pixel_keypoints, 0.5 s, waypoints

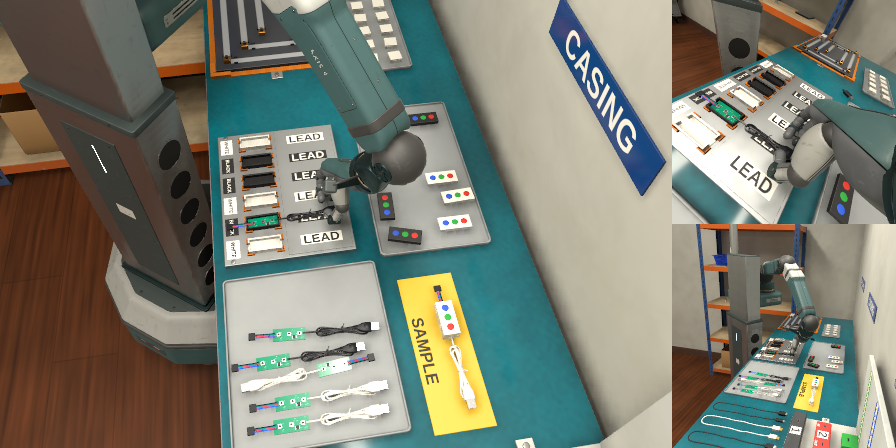R -21 -23 1019, -29 71 64, -30 -70 65, 12, tips 17 28 106, 17 66 108, 6 44 74. Base. Camera 846, -1 -57 -82

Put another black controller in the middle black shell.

R486370470461457478457435476t500499501i500499500m500500500 B500500500
